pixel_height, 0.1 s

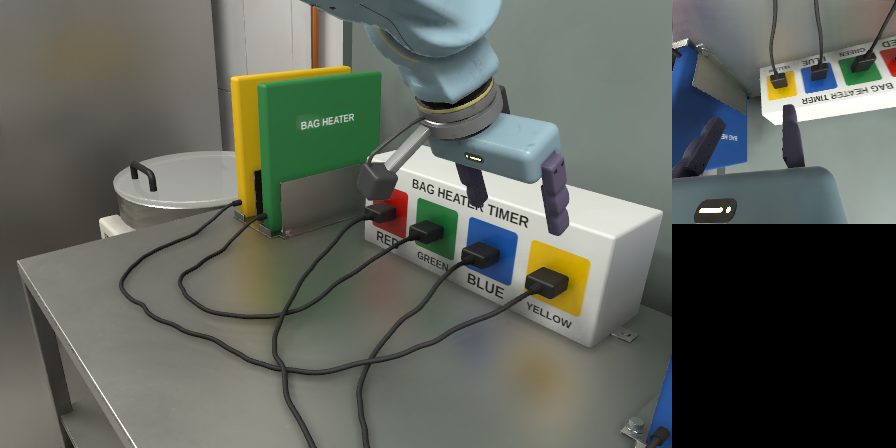R 138 176 487, 37 88 31, -63 -1 77, 72. Camera 371, 0 39 92, 100 -1 0

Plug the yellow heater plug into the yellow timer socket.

done
